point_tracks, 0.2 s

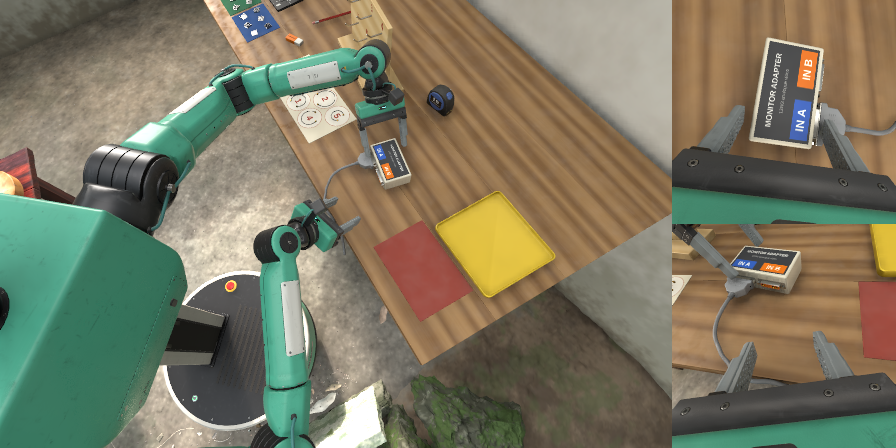R 19 -30 778, 64 -34 69, 70 63 -33, 65. L 128 -201 848, 22 79 57, -96 28 -2, 87. Camera 765, -10 -38 -92
0: (307.8, 228.4, 0.695)
1: (330.5, 199.6, 0.792)
2: (355.8, 221.8, 0.764)
10: (377.8, 98.5, 0.779)
11: (364.8, 151.1, 0.847)
12: (404.3, 139.5, 0.849)

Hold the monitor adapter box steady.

0: (307.8, 228.4, 0.695)
1: (330.5, 199.6, 0.792)
2: (355.8, 221.9, 0.764)
10: (377.7, 98.5, 0.779)
11: (372.1, 148.9, 0.847)
12: (396.9, 141.6, 0.849)
